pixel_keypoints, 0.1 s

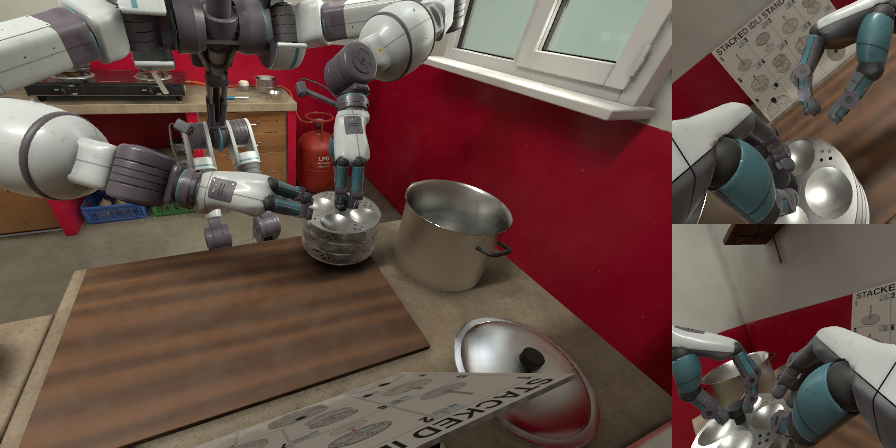R -73 -35 571, 62 19 76, 74 16 -65, 14, tips 21 41 153, 34 75 155, 9 75 155. L 14 -60 646, -7 81 58, -20 -58 79, 20, tips 22 -39 152, 34 -79 153, 9 -81 154. Base. Camera 480, 8 -81 -58

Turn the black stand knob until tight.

R406444500454469503468473497t500500500i500500500m500500500 L512375502506452492506461509t502474491i498512496m500514495 B500500500
